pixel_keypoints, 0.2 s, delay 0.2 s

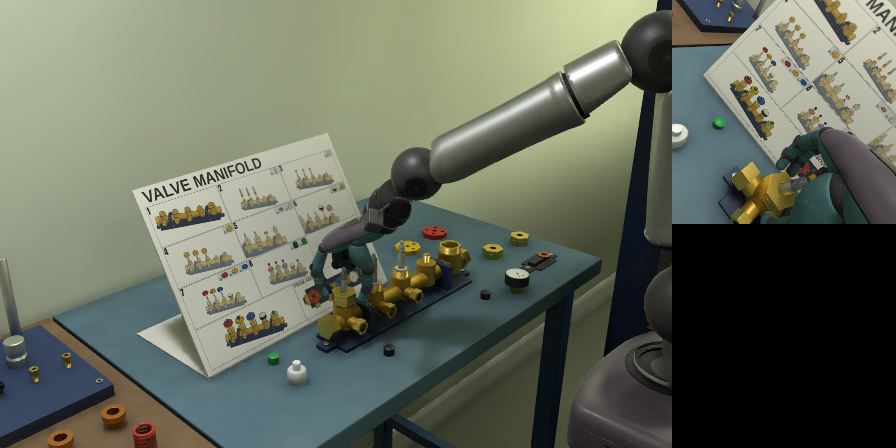R 13 108 1158, 3 92 39, -91 -14 40, 47, tips 15 15 124, 23 77 125, 6 78 125, -10 40 66, -22 39 60. Base. Camera 632, -1 -92 -38

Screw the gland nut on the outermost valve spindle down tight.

R505495501528596516484601486t500499500i500500500m500500500r500500500l500500500 B500500500
